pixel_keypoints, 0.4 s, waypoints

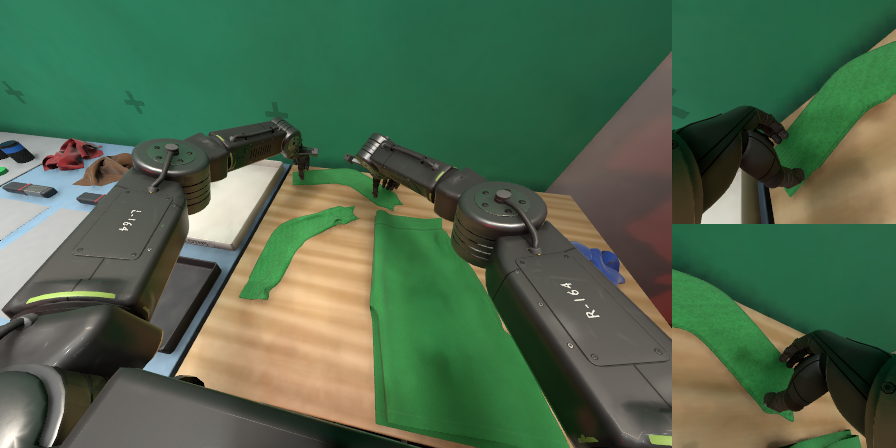R 140 -107 703, 0 67 74, 62 -58 52, 46, tips 12 10 104, 18 68 105, 3 68 105, -11 68 102, -24 70 92. L -109 -178 765, 0 67 74, -13 74 -66, 45, tips 13 -10 104, 17 -68 105, 4 -68 105, -11 -69 102, -23 -70 92. Base. Head 12 48. Camera 640, 0 -67 -75

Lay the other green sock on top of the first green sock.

R548408534538462535547449526t500499499m500500500r499500501l500500500 L464382532466437529470421528i500500500r500500500l500500500 B500500500
